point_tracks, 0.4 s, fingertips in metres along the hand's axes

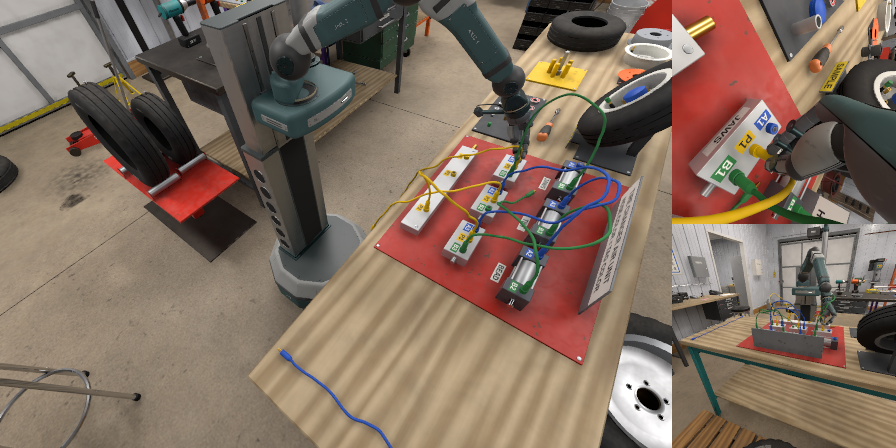R 560 -212 919, 17 95 28, 75 -31 59, 0, tips 17 35 126, 24 52 126, 7 50 127. Base. Camera 1570, -8 -62 -78
0: (518.2, 112.2, 0.886)
1: (517.2, 154.0, 0.913)
2: (519.8, 152.8, 0.925)
3 thumb: (0.017, 0.035, 0.126)
4 index: (0.024, 0.052, 0.126)
5 middle: (0.007, 0.050, 0.127)
base: (0.000, 0.000, 0.000)

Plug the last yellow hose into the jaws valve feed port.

0: (518.2, 112.2, 0.887)
1: (517.0, 154.0, 0.913)
2: (520.0, 152.7, 0.926)
3 thumb: (0.015, 0.035, 0.125)
4 index: (0.024, 0.060, 0.127)
5 middle: (0.007, 0.058, 0.126)
